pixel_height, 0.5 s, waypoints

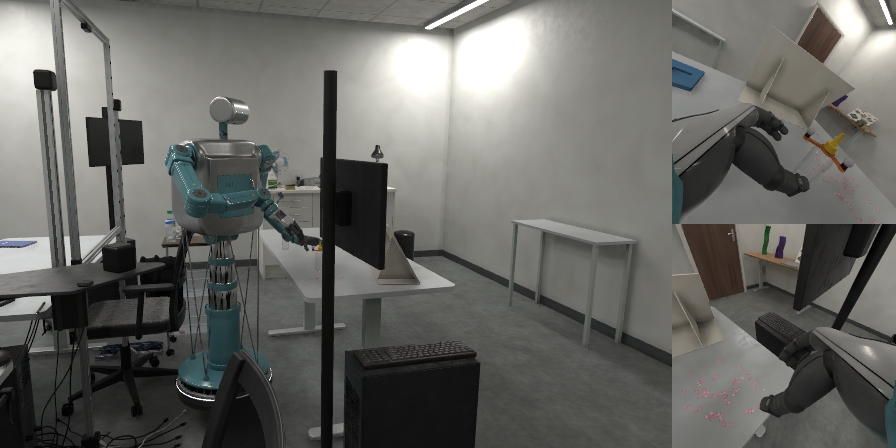R -168 396 1993, 38 84 40, 60 10 -79, 62, tips 15 8 125, 24 85 126, 7 85 125. L -97 533 2357, 24 29 -93, -97 -1 -25, 70, tips 15 -4 124, 23 -89 125, 6 -89 125. Base. Camera 626, 0 17 99, 100 -1 0

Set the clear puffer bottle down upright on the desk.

R295235230500500500501t500500500i500500500m500501500 L314243113500500500501t500500500i500500500m500500500 B500500500
